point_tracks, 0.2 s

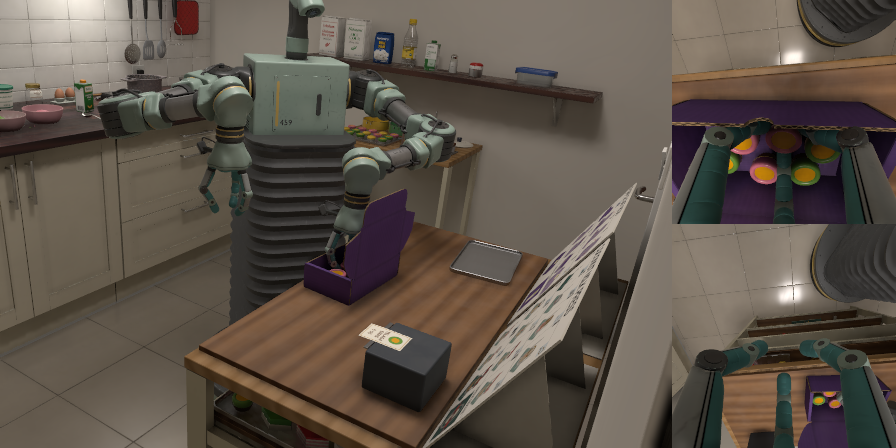R -238 -40 1303, -8 93 37, 92 -8 38, 43, tips 0 -30 147, 25 14 147, -25 15 147. L 28 99 1386, -12 94 31, 10 -30 95, 35, tips 0 25 146, 22 -13 147, -22 -13 147. Base. Camera 1454, 8 -93 -37
0: (228.7, 152.7, 1.259)
1: (214.0, 205.8, 1.291)
2: (241.9, 204.0, 1.315)
3: (0.000, -0.030, 0.147)
4: (0.025, 0.014, 0.147)
5: (-0.025, 0.015, 0.147)
10: (353.3, 216.7, 1.349)
11: (348.0, 260.4, 1.412)
12: (346.0, 268.8, 1.360)
13: (0.000, 0.025, 0.146)
14: (0.022, -0.013, 0.147)
15: (-0.022, -0.013, 0.147)
base: (0.000, 0.000, 0.000)

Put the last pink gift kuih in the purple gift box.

0: (258.0, 148.5, 1.219)
1: (243.4, 204.6, 1.246)
2: (268.6, 199.6, 1.285)
3: (0.000, -0.031, 0.147)
4: (0.026, 0.014, 0.147)
5: (-0.026, 0.015, 0.147)
10: (354.0, 216.7, 1.349)
11: (348.6, 260.3, 1.413)
12: (346.6, 269.1, 1.359)
13: (0.000, 0.027, 0.146)
14: (0.024, -0.014, 0.147)
15: (-0.023, -0.013, 0.147)
